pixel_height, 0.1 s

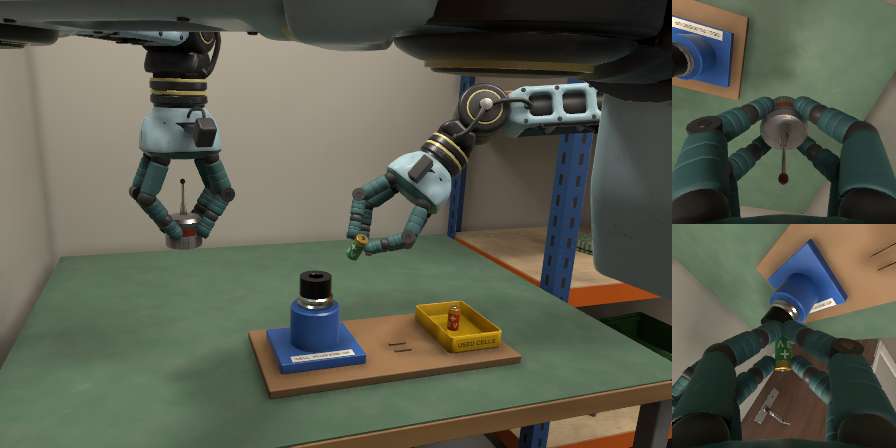R 47 199 674, -65 73 -22, 73 51 -45, 0, tips 19 -7 130, 19 6 130, -19 14 131, -19 -15 131. L -170 166 605, 0 100 0, -85 0 -53, 15, tips 19 15 129, 19 -16 130, -19 -16 129, -19 16 129. Base. Camera 358, 1 26 97, 100 -3 0

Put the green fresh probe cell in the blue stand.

R344244155461547483500t500503499i500495498m500495498r500505498 L183223193500500500485t498484493i507529483m507528484r507470481 B500500500
